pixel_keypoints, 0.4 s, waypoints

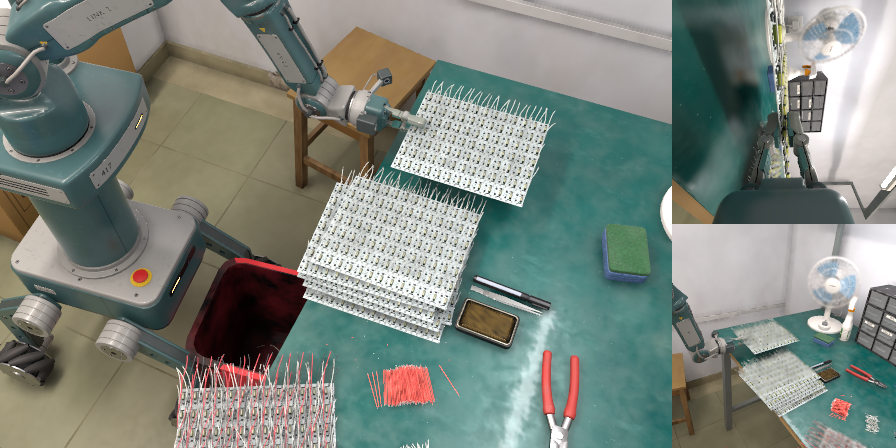R 150 -180 1220, 92 31 -22, -1 -56 -83, 6. Base. Camera 975, -3 -58 -82

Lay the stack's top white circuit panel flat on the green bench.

R553299528610337531612327536
